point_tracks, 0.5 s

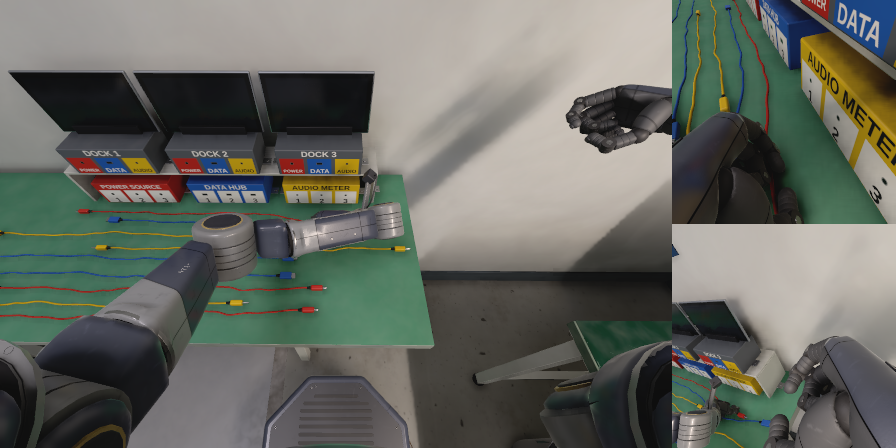R 382 -140 435, -81 46 36, -19 -80 57, 11, tips 17 29 107, 18 66 108, 6 43 74, -10 40 66, -22 39 60. L -12 -6 759, 1 8 100, 100 1 -1, 7, tips 18 -31 106, 18 -63 108, 6 -43 74, -10 -40 66, -21 -39 60. Base. Head 0 54. Camera 1411, 0 -59 -81
0: (669.2, 87.1, 0.392)
1: (581.6, 141.1, 0.426)
2: (568.0, 129.2, 0.444)
3: (0.017, 0.029, 0.107)
4: (0.018, 0.066, 0.108)
5: (0.006, 0.043, 0.074)
6: (-0.010, 0.040, 0.066)
7: (-0.022, 0.039, 0.060)
10: (329.6, 216.4, 0.639)
11: (335.5, 221.0, 0.759)
12: (325.8, 220.9, 0.759)
13: (0.018, -0.031, 0.106)
14: (0.018, -0.063, 0.108)
15: (0.006, -0.043, 0.074)
16: (-0.010, -0.040, 0.066)
17: (-0.021, -0.039, 0.060)
base: (0.000, 0.000, 0.000)
head: (0.002, 0.942)

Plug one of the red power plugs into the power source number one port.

0: (669.1, 87.1, 0.392)
1: (581.7, 141.2, 0.426)
2: (567.9, 129.1, 0.444)
3: (0.018, 0.029, 0.107)
4: (0.018, 0.065, 0.108)
5: (0.006, 0.043, 0.075)
7: (-0.021, 0.039, 0.060)
10: (326.0, 210.3, 0.605)
11: (336.3, 217.3, 0.723)
12: (326.2, 216.0, 0.726)
13: (0.018, -0.030, 0.106)
15: (0.006, -0.044, 0.074)
head: (-0.001, 0.940)
